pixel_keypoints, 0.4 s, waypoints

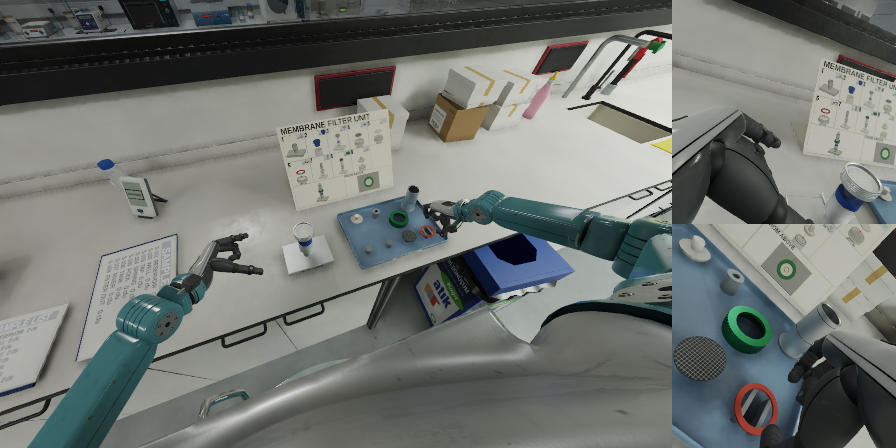R 329 6 770, 0 62 79, -33 -74 58, 32, tips 15 15 109, 16 80 109, 6 43 74. L -212 71 555, 75 -3 66, 50 68 -54, 72, tips 15 12 123, 16 -106 124, 6 -44 74. Base. Camera 653, 0 -62 -78

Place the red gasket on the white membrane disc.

R601477530592517531586504522t500500500i500500500m500500500 L358551500420561504409522497t500500500i500500500m500500500
